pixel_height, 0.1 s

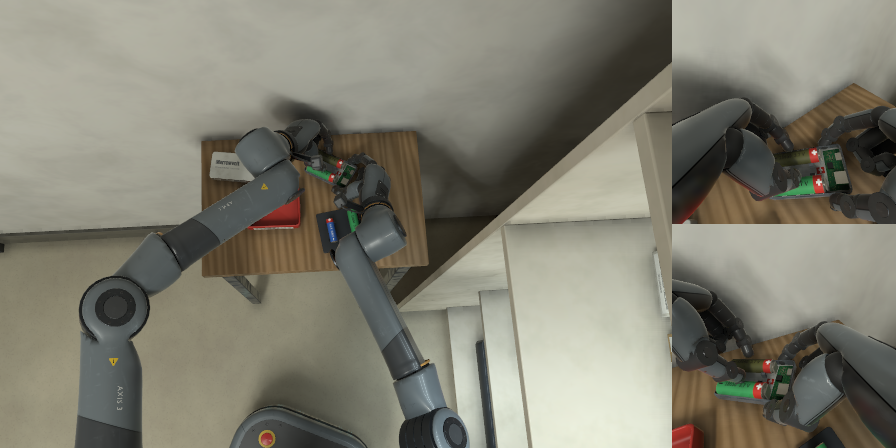R 40 1154 380, -55 78 30, 55 7 83, 31, tips 18 16 123, 27 83 124, 6 45 64, -14 43 56. L -9 1137 420, 36 91 -20, -18 -14 -97, 12, tips 18 -27 123, 25 -66 125, 6 -44 75, -13 -40 67. Base. Camera 1176, 2 97 24, 100 -2 0

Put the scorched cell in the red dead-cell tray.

R339178022499493500485t508541486i496451482m500500500r500500500 L320158032499499501502t498502500i500500500m500500500r500500500 B500500500
